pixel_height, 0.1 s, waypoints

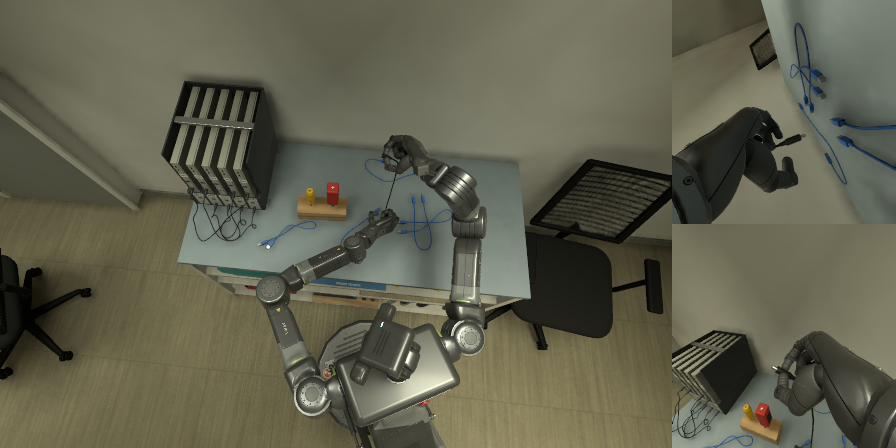R 129 821 502, -70 69 19, 6 -21 98, 0, tips 18 36 106, 19 55 108, 7 45 63, -10 42 56, -22 42 51. L 182 1240 523, 4 35 93, -100 0 4, 18, tips 17 -24 107, 17 -70 108, 6 -44 74, -10 -40 66, -22 -39 59. Base. Camera 1354, 1 93 36, 100 -1 0

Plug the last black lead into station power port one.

R382156532500500499500t502512494i502489493m500500500r500500500l501500500 L382210115501499500499t500499500i500500500m500500500r500500499l500500500 B500500500
